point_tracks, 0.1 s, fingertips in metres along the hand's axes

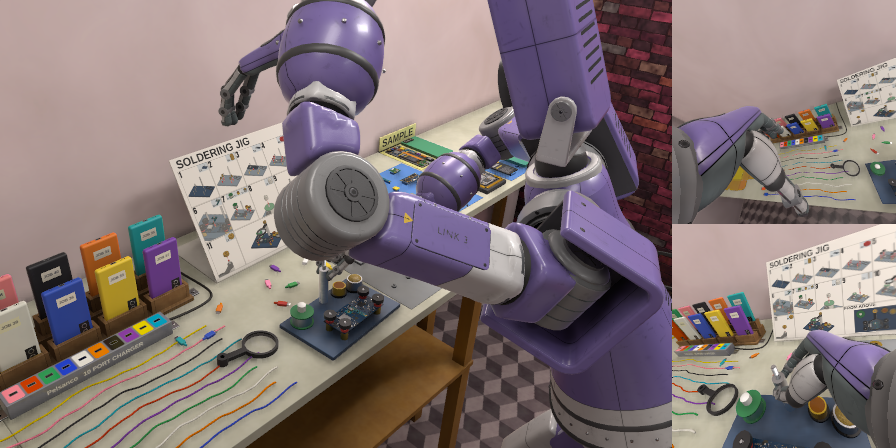R -21 102 1341, -55 83 -10, -69 -38 62, 5, tips 15 33 124, 16 61 125, 7 45 63, -10 43 56. L -88 -148 886, -3 85 52, 94 20 -27, 96, tips 15 12 123, 21 -106 124, 4 -106 125, -13 -107 122. Base. Camera 877, 3 -85 -52
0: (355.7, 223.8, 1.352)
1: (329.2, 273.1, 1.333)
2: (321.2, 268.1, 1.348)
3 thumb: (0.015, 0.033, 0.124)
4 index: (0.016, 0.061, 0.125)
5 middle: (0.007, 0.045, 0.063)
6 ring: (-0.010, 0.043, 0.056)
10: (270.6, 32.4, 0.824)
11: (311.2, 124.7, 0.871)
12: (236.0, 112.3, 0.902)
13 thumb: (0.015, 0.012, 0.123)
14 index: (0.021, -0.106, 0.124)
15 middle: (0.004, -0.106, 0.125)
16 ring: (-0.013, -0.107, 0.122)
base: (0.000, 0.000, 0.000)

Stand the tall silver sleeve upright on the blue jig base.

0: (355.6, 225.8, 1.355)
1: (328.3, 274.5, 1.337)
2: (321.9, 270.5, 1.349)
3 thumb: (0.017, 0.046, 0.120)
4 index: (0.017, 0.050, 0.121)
